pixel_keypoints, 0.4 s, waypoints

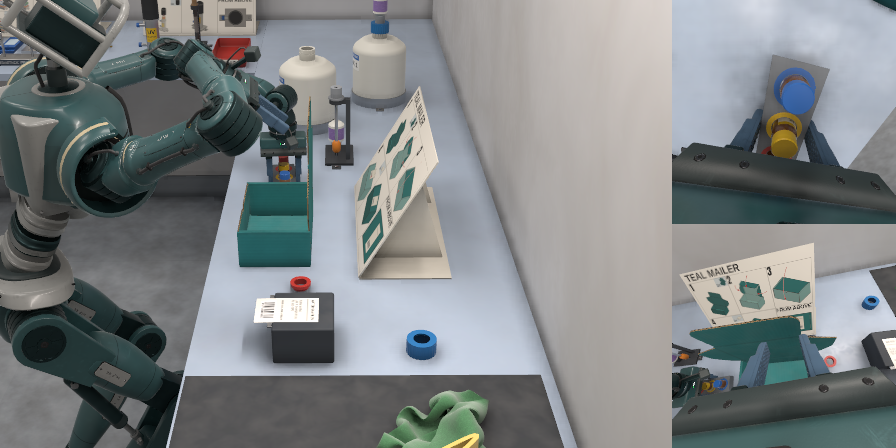R -108 -202 1749, 77 53 37, 9 48 -87, 42. L -127 -109 2185, 0 88 48, -100 4 -7, 55. Base. Camera 978, 0 -88 -48

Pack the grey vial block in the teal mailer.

L439334483428403483454402483 B500500500
